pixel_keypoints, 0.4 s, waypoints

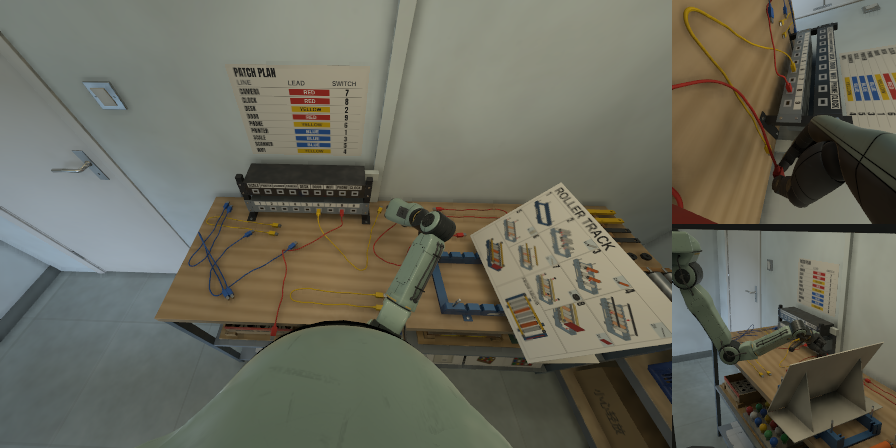R 248 -32 888, 38 -3 93, -85 -40 33, 0, tips 19 43 148, 21 71 150, 8 54 75, -14 52 67. Base. Head 2 51. Camera 769, 0 -63 -78

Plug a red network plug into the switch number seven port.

R536491485540489495537487490t505530487i506472487m500499501r500499501 B500500500
